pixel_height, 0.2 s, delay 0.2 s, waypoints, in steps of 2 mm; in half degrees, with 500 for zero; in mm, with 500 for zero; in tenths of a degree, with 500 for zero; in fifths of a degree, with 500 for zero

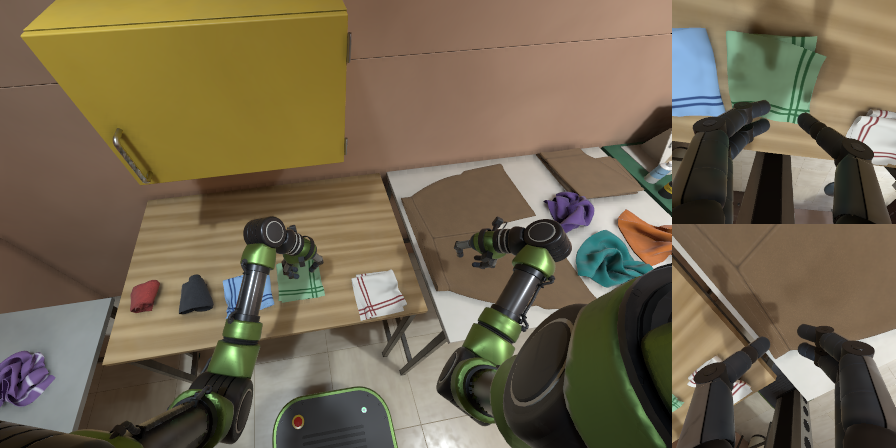R 389 744 409, -3 98 21, 91 11 -40, 30, tips 0 -24 145, 12 23 147, -12 23 147. L -97 781 385, 0 100 0, 97 0 23, 30, tips 0 24 145, 12 -23 146, -12 -23 147. Base. Head -9 54. Camera 1654, 0 82 58, 100 0 0

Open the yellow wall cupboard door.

R468256455500500500501t500500501i500500500m500500500 L303269437500500500501t500500500i500500500m500499500 B451524500 E500500
